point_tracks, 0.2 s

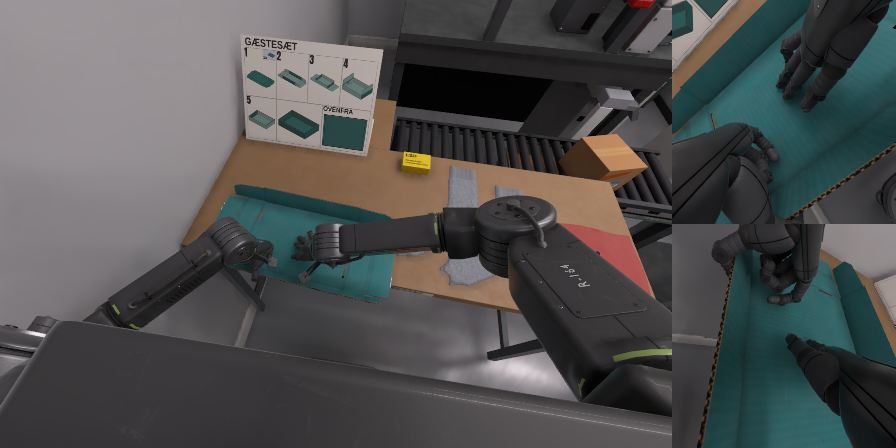R -46 113 712, 17 67 72, -61 -50 61, 32, tips 46 87 63, 19 126 75, -1 138 72, -25 110 74, -33 102 73. L -180 115 699, -7 79 61, -17 59 -79, 31, tips 12 -10 91, 12 -71 93, 5 -37 63, -9 -33 56, -18 -33 50. Base. Head 8 59. Camera 1474, 0 -52 -86
0: (305.8, 237.1, 0.626)
1: (323.1, 273.2, 0.696)
2: (311.5, 261.0, 0.728)
3: (0.046, 0.087, 0.063)
4: (0.019, 0.126, 0.075)
5: (-0.001, 0.138, 0.072)
6: (-0.025, 0.110, 0.074)
7: (-0.033, 0.102, 0.073)
10: (258.8, 231.9, 0.626)
11: (259.6, 276.2, 0.679)
12: (267.2, 261.6, 0.719)
13: (0.012, -0.010, 0.091)
14: (0.012, -0.071, 0.093)
15: (0.005, -0.037, 0.063)
16: (-0.009, -0.033, 0.056)
17: (-0.018, -0.033, 0.050)
base: (0.000, 0.000, 0.000)
head: (0.145, 1.027)

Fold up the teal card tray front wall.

0: (305.3, 238.7, 0.632)
1: (322.0, 273.5, 0.703)
2: (313.8, 265.3, 0.727)
4: (0.019, 0.125, 0.076)
5: (0.005, 0.127, 0.087)
7: (-0.033, 0.103, 0.072)
10: (257.8, 228.2, 0.615)
11: (262.0, 267.9, 0.685)
12: (267.8, 254.9, 0.714)
13: (0.013, -0.019, 0.089)
14: (0.014, -0.062, 0.091)
15: (0.005, -0.037, 0.060)
16: (-0.009, -0.033, 0.054)
17: (-0.018, -0.033, 0.049)
